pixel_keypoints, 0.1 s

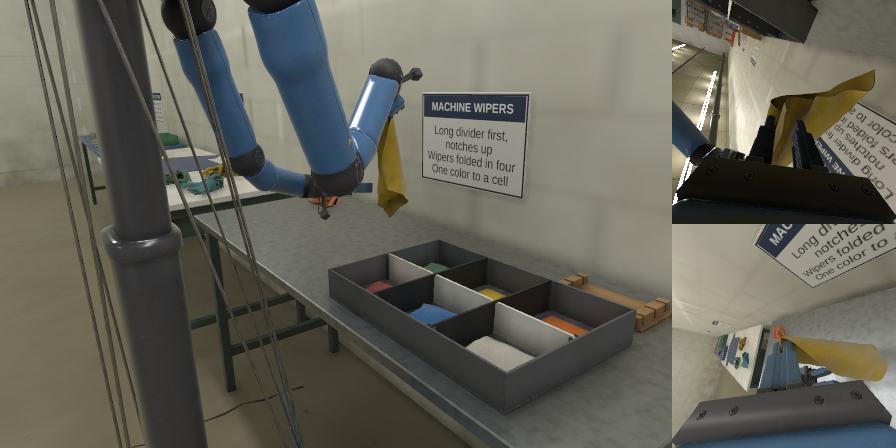R 134 -307 1332, 9 14 99, 65 74 -17, 2. L 86 -106 1427, 84 6 -54, 55 -5 83, 26. Base. Camera 512, -5 -96 -29

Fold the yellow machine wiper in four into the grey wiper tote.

R548305500546329499549333500 L499443494537445493529444493 B500500500
